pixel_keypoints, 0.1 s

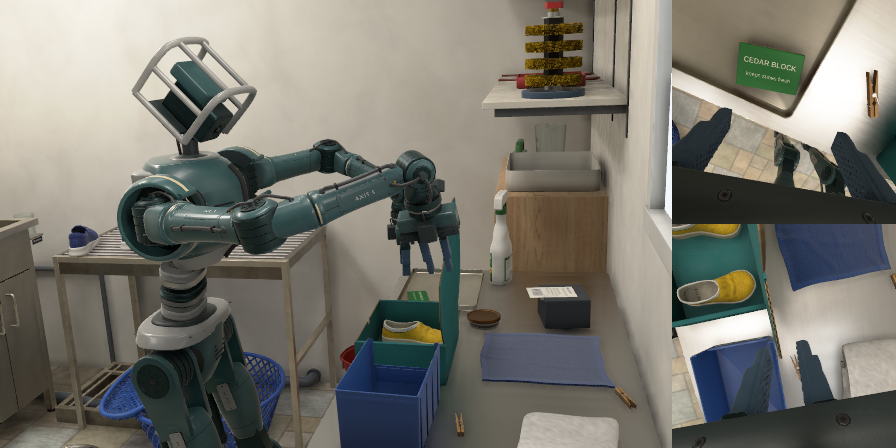R 202 80 1446, 27 86 42, 95 -16 -28, 25. L 189 112 2016, 5 97 25, -3 25 -97, 95. Base. Camera 1598, -6 -97 -24

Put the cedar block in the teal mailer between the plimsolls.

R588480500 L565495515568567515564548514
